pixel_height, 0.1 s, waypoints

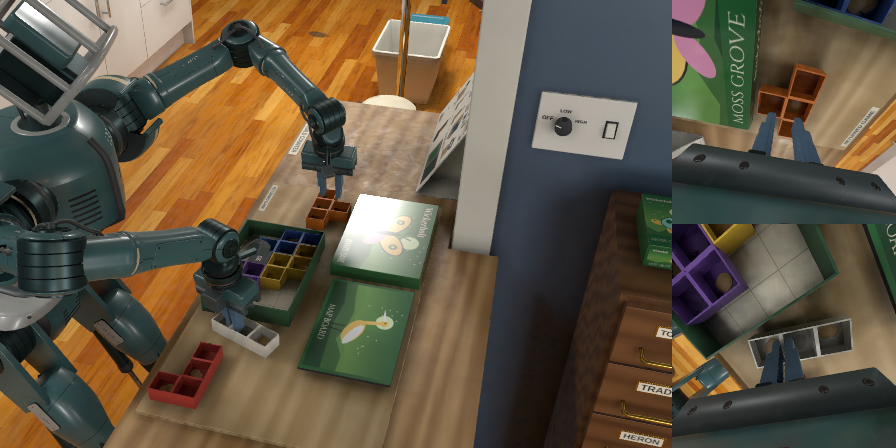R -171 955 1018, 8 99 12, 83 0 -56, 4. L 1 916 1403, 5 98 19, -97 0 25, 24. Base. Camera 992, 1 58 81, 100 -1 0

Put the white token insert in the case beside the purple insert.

R234318047500500500496 L330189076 B500500500
